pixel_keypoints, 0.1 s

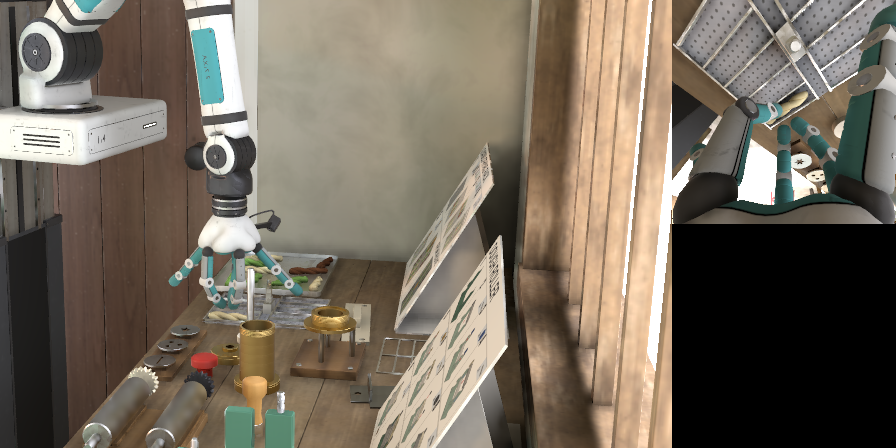R -182 127 1829, -2 97 23, -18 23 -96, 18, tips 0 -17 146, 111 -36 131, 10 13 147, -10 13 147, -111 -36 131. Base. Camera 1423, 2 -97 -24

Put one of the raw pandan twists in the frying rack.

R394488506398584507391595504t500499500i502499498m501501500r499501500l498499498
